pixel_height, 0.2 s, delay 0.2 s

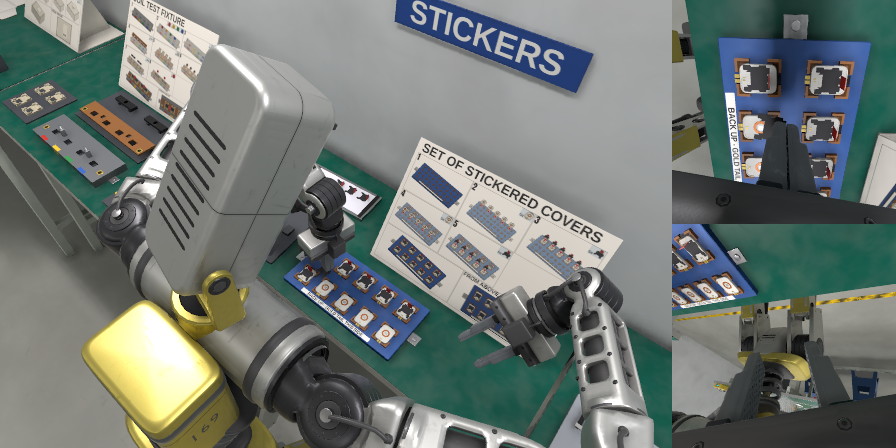R 233 740 354, -66 75 -5, 49 39 -78, 39. L -20 834 596, 1 100 1, 80 -1 60, 0. Base. Camera 899, 0 76 65, 100 0 0

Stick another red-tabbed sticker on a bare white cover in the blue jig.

R474347159500500501500 L327277046499478500500 B500500500
